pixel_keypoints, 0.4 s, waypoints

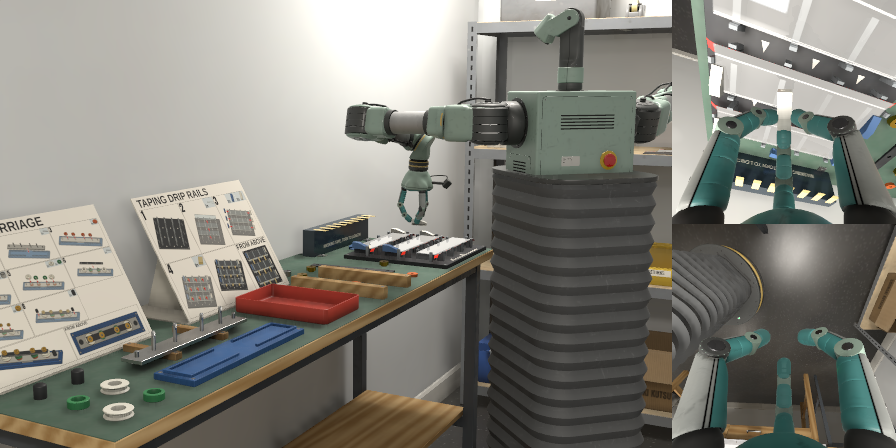R 761 -53 2748, 2 99 10, 86 -7 51, 37, tips 0 -27 146, 23 14 147, -23 13 146. L 240 -17 2699, -5 97 22, 32 23 -92, 15, tips 0 17 146, 14 -8 146, -13 -7 145. Base. Camera 505, 0 -99 -16

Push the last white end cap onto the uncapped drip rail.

R743416500735474499750472501t500501500i500500500m500500500 L613432524611490526610487521t500494498i494505497m504503498 B500500500
